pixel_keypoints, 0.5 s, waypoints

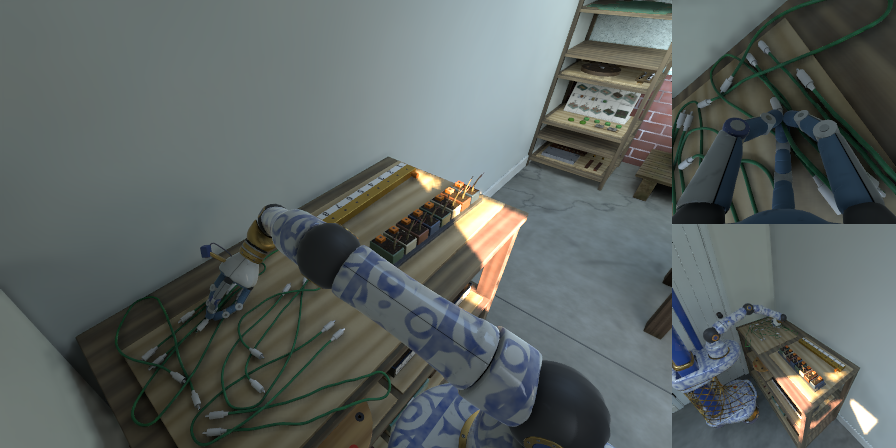R -279 200 823, -55 83 0, 10 7 99, 2, tips 0 -11 147, 6 4 148, -9 3 147. Base. Camera 1537, -3 -78 -63

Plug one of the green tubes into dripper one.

R404562492373628495377627487t500513493i483489489m516492490 B500500501
